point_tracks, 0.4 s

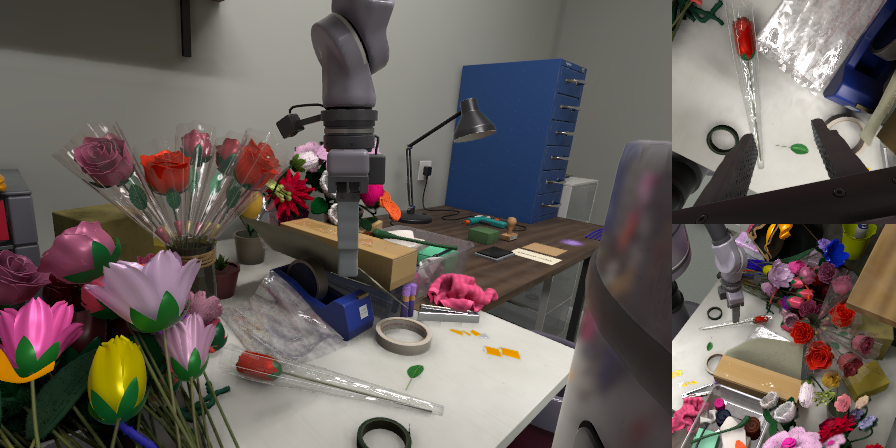R 17 45 522, 0 97 24, 5 -24 97, 58. Camera 344, 6 -97 -25
0: (347.9, 166.4, 0.493)
1: (346.7, 266.8, 0.484)
2: (348.0, 247.7, 0.560)

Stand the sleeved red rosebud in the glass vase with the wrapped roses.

0: (294.0, 218.7, 0.475)
1: (291.3, 324.2, 0.465)
2: (308.2, 297.1, 0.540)
